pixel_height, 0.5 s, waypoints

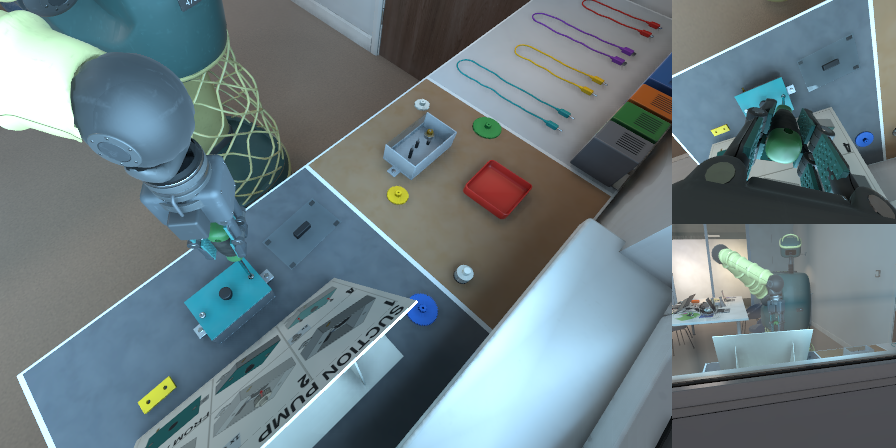R -160 427 202, 1 100 -1, 100 -1 8, 31. Camera 645, -1 89 46, 100 1 0

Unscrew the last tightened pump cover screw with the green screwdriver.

R222234226501586500491
